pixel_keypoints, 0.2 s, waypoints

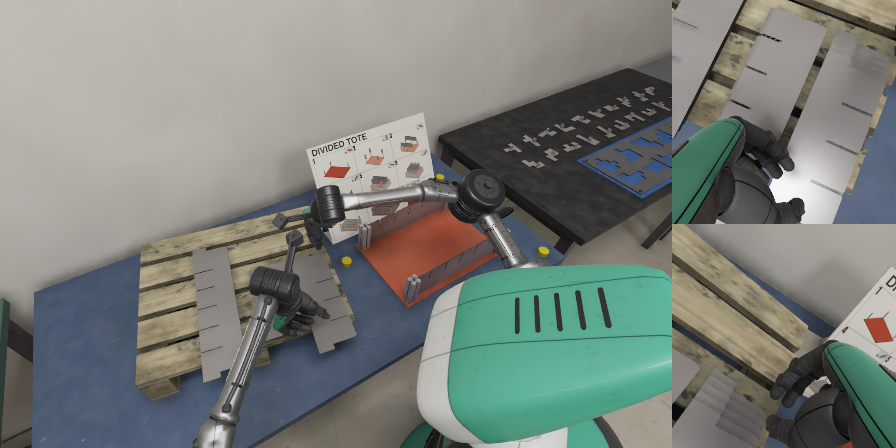R -49 44 916, 5 74 67, -31 -63 71, 13, tips 15 33 124, 23 61 126, 6 61 125, -10 40 66, -22 39 59. L -41 194 771, 66 46 59, 72 -19 -66, 27, tips 15 -26 125, 21 -68 125, 4 -68 125, -12 -68 122, -27 -70 109. Base. Camera 858, -1 -69 -72

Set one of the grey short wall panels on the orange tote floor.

R451477479459540478456524484t500500500i500500500m500501500r500500500l500500500 L416629487474646475460650484t500500500i500500500r500499500l500500500 B500500500
